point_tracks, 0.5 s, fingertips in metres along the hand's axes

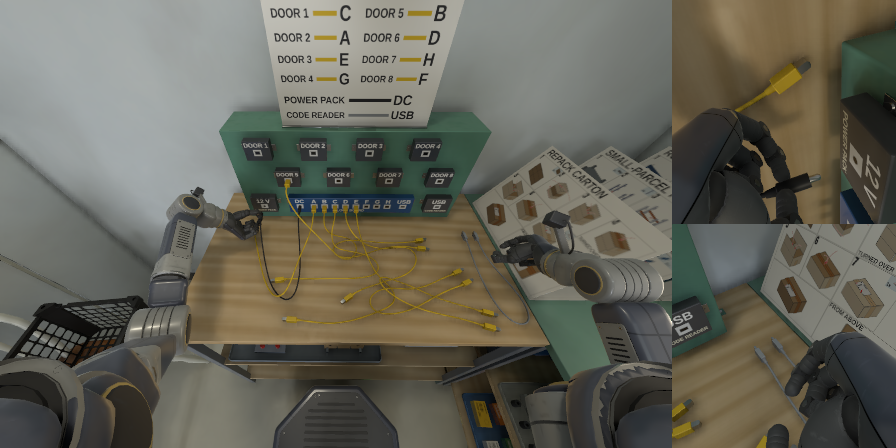R 411 69 575, -43 21 88, 78 -41 48, 14, tips 17 26 107, 17 68 108, 7 43 74, -10 40 66, -21 39 60. L -252 -19 778, 85 -24 46, 19 -68 -71, 1, tips 18 -35 106, 21 -56 107, 7 -45 63, -10 -43 56, -22 -42 51. Base. Head 0 48. Camera 646, 0 -67 -74
0: (555.6, 244.0, 0.470)
1: (492.1, 253.2, 0.567)
2: (497.9, 247.0, 0.584)
3 thumb: (0.017, 0.026, 0.107)
4 index: (0.017, 0.068, 0.108)
5 middle: (0.007, 0.043, 0.074)
6 ring: (-0.010, 0.040, 0.066)
7 little: (-0.021, 0.039, 0.060)
10: (225.0, 225.9, 0.723)
11: (262.3, 215.3, 0.771)
12: (262.5, 219.5, 0.786)
13 thumb: (0.018, -0.035, 0.106)
14 index: (0.021, -0.056, 0.107)
15 middle: (0.007, -0.045, 0.063)
16 ring: (-0.010, -0.043, 0.056)
17 little: (-0.022, -0.042, 0.051)
base: (0.000, 0.000, 0.000)
head: (0.006, 0.834)

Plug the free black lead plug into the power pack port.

0: (555.7, 244.1, 0.470)
1: (492.1, 253.2, 0.567)
2: (497.9, 247.0, 0.584)
6 ring: (-0.010, 0.039, 0.066)
10: (226.2, 225.3, 0.733)
11: (262.8, 214.6, 0.779)
12: (263.2, 218.6, 0.794)
13 thumb: (0.019, -0.043, 0.101)
14 index: (0.021, -0.047, 0.102)
17 little: (-0.021, -0.041, 0.051)
